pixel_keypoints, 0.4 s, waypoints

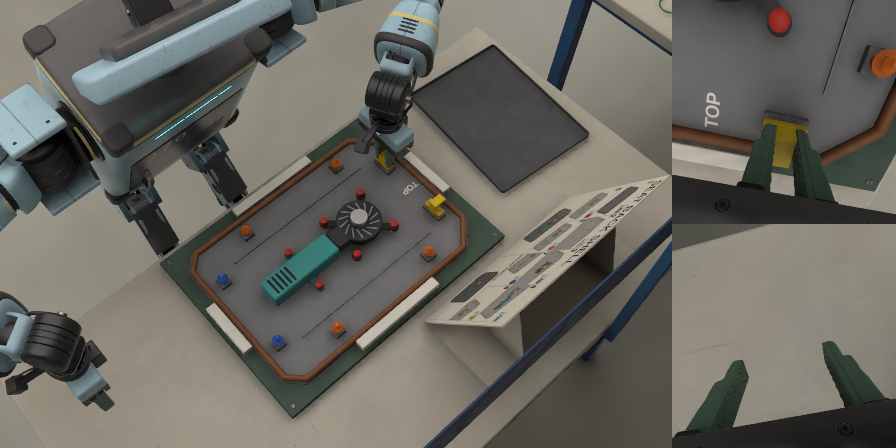R -408 273 1350, 3 49 87, -66 -65 39, 70. L 102 -141 1670, 3 49 87, -66 -65 38, 17. Base. Camera 1438, -3 -48 -87

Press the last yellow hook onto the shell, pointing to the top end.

R236705500 L549354510545400507551409511 B500500500
